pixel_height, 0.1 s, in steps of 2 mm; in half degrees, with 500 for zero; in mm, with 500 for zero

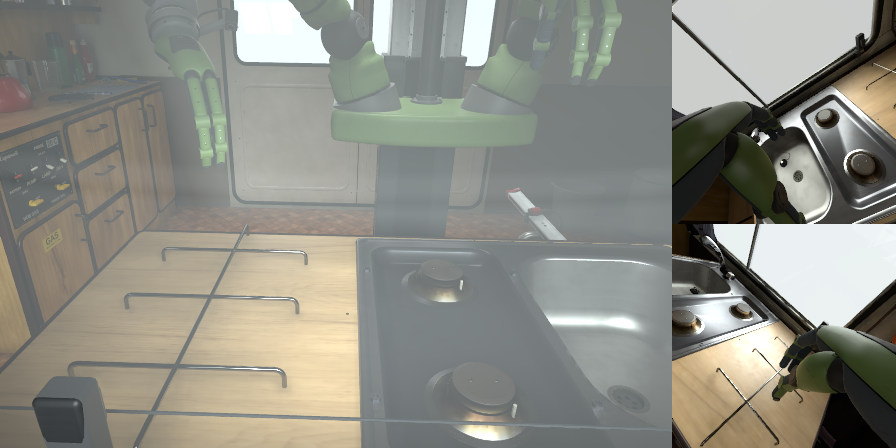R -170 166 608, 7 99 -10, 37 -12 -92, 33, tips 17 44 146, 23 92 144, 6 92 144. L 270 48 595, 0 100 0, 3 0 100, 118, tips 15 27 141, 23 -110 144, 6 -110 144. Camera 1146, 1 40 91, 100 -2 0

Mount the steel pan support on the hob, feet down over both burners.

R203182477493480498499t500500500i500500500m500500500 L556065549
